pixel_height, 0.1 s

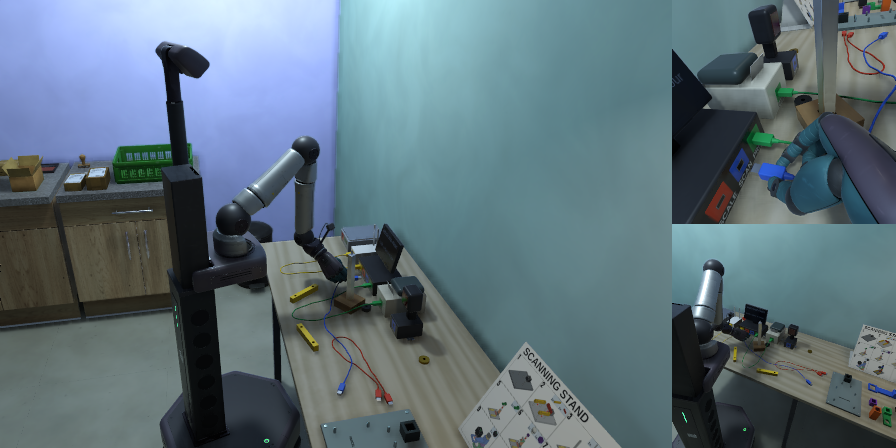R 84 1054 1750, 71 69 17, 23 0 -97, 2, tips 17 35 124, 16 59 125, 7 45 63, -10 43 56, -22 42 51. Base. Camera 1096, 1 43 90, 100 -2 0

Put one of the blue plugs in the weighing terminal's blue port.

R351277039500499501498t502520493i503480492m500500499r500499500l500500500 B500500500
